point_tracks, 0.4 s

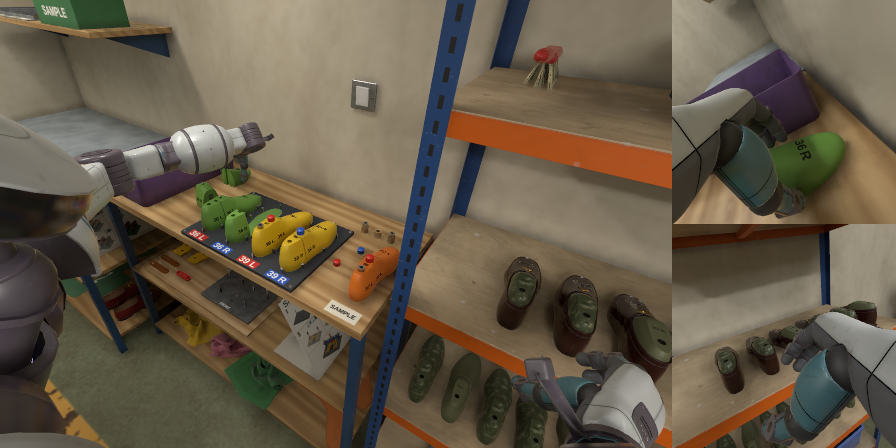R 308 211 476, -1 19 98, 97 -23 5, 80, tips 21 8 153, 30 108 155, 6 108 154. L -405 -206 1367, -15 69 71, 81 50 -31, 74, tips 21 -12 153, 30 -105 155, 6 -108 155. Base. Camera 1514, 4 -82 -57
0: (630.3, 402.3, 0.359)
1: (522.7, 383.7, 0.474)
2: (589.9, 365.8, 0.479)
3: (0.021, 0.008, 0.153)
4: (0.030, 0.108, 0.155)
5: (0.006, 0.108, 0.154)
10: (231.8, 145.7, 1.282)
11: (242.2, 176.6, 1.352)
12: (225.2, 166.0, 1.381)
13: (0.021, -0.012, 0.153)
14: (0.030, -0.105, 0.155)
15: (0.006, -0.108, 0.155)
base: (0.000, 0.000, 0.000)

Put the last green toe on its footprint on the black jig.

0: (630.2, 402.3, 0.359)
1: (522.8, 383.8, 0.474)
2: (590.0, 365.9, 0.479)
3: (0.022, 0.008, 0.153)
10: (223.1, 144.2, 1.278)
11: (240.9, 174.2, 1.340)
12: (222.9, 167.0, 1.383)
13: (0.021, -0.007, 0.153)
14: (0.030, -0.108, 0.155)
15: (0.006, -0.110, 0.155)
